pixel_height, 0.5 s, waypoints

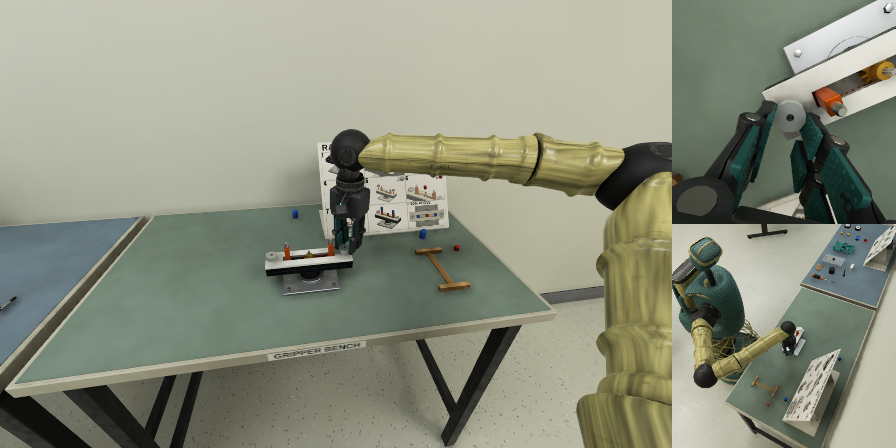R 32 395 551, 0 100 0, -84 0 55, 27. Head -14 32. Camera 488, 0 53 85, 100 0 0

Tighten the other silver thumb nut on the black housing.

R351244093500615500490
